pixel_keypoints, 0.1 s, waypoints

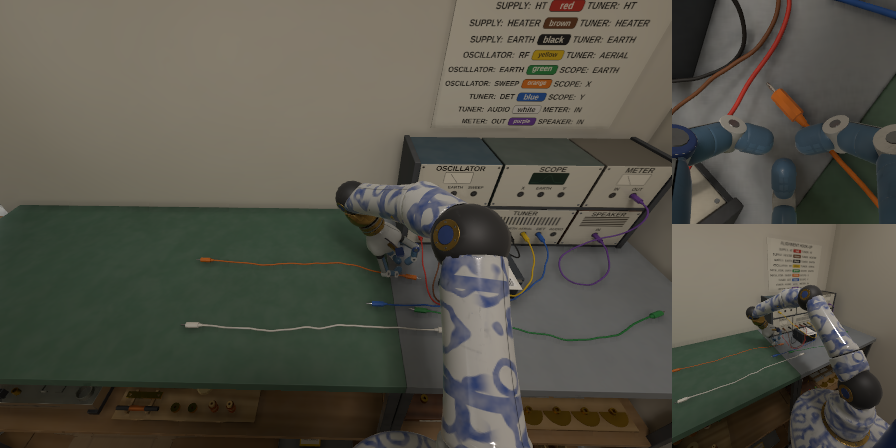R 177 110 801, 56 68 47, -82 39 42, 18, tips 0 -17 133, 15 9 132, -14 8 133. Base. Head 1 39. Camera 620, 0 -78 -63

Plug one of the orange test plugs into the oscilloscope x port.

R543517501571559503560564499t500499500i500500500m500500500 B500500500 E500501
